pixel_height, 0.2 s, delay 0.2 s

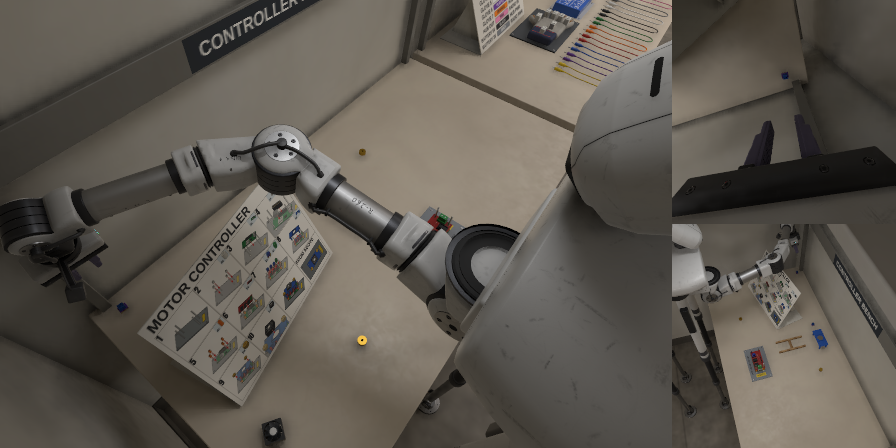R -460 666 345, -22 95 22, -70 0 -72, 30. Base. Camera 900, 2 83 56, 100 -2 0

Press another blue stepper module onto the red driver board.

R098283157500500500500 B500500500
